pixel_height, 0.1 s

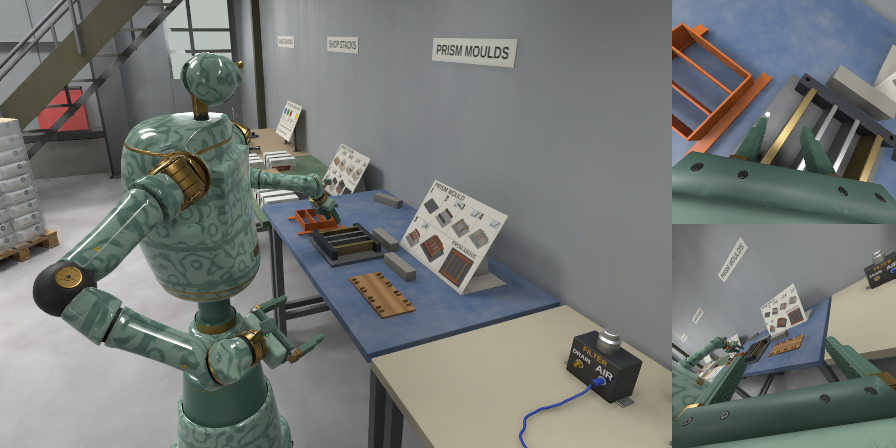R -80 568 813, 64 7 77, 69 39 -61, 110. L -13 703 1720, 40 83 39, 71 -1 -70, 47. Base. Camera 807, 0 39 92, 100 0 0

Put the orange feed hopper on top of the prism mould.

R298319240 L330216104501481501504
